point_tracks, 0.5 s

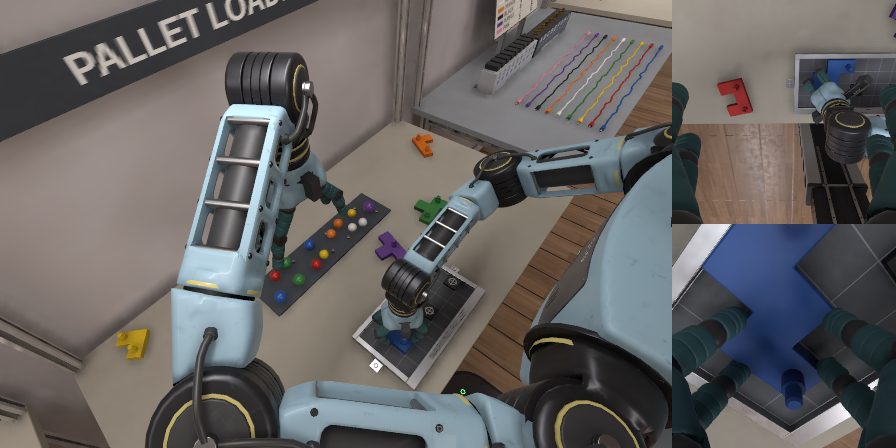R 145 245 782, 9 64 77, 100 -9 -4, 44, tips 20 -29 130, 19 31 131, -19 30 131, -19 -31 131. L -49 5 512, 8 65 76, 69 -59 42, 112, tips 19 66 131, 19 -66 131, -19 -66 131, -19 66 131. Base. Camera 1651, -8 -64 -76
0: (401.5, 306.6, 0.690)
1: (384.3, 331.3, 0.783)
2: (412.3, 329.1, 0.781)
3: (0.020, -0.029, 0.130)
4: (0.019, 0.031, 0.131)
5: (-0.019, 0.030, 0.131)
6: (-0.019, -0.031, 0.131)
10: (287.4, 164.3, 0.421)
11: (332.9, 201.8, 0.540)
12: (268.5, 253.8, 0.484)
13: (0.019, 0.066, 0.131)
14: (0.019, -0.066, 0.131)
15: (-0.019, -0.066, 0.131)
16: (-0.019, 0.066, 0.131)
base: (0.000, 0.000, 0.000)

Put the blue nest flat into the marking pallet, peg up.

0: (401.6, 306.7, 0.690)
1: (381.2, 331.5, 0.784)
2: (415.5, 328.9, 0.781)
3: (0.019, -0.039, 0.130)
4: (0.019, 0.040, 0.131)
5: (-0.019, 0.040, 0.131)
6: (-0.019, -0.039, 0.130)
10: (287.5, 164.4, 0.421)
11: (332.9, 201.9, 0.540)
12: (268.4, 253.9, 0.484)
